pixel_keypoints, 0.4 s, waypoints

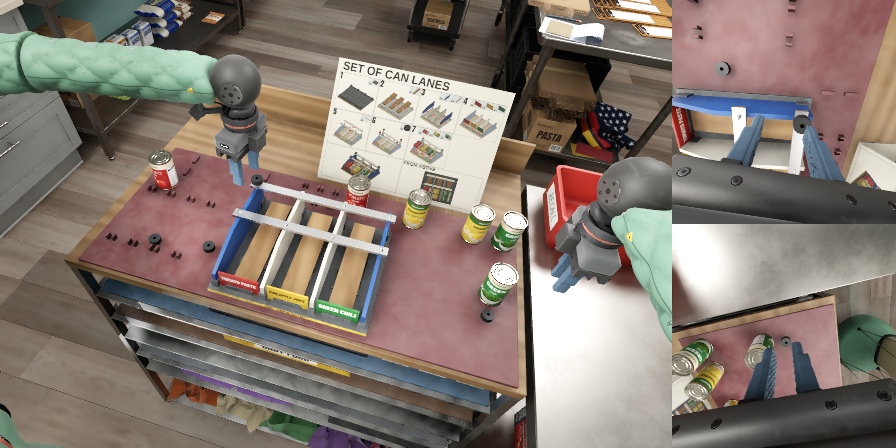R 380 93 703, -7 66 75, -27 71 -65, 20. L -190 -111 882, -8 65 75, 41 -67 62, 48. Camera 756, 7 -66 -75

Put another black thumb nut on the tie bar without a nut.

R761512498 L368419483387469484367500484
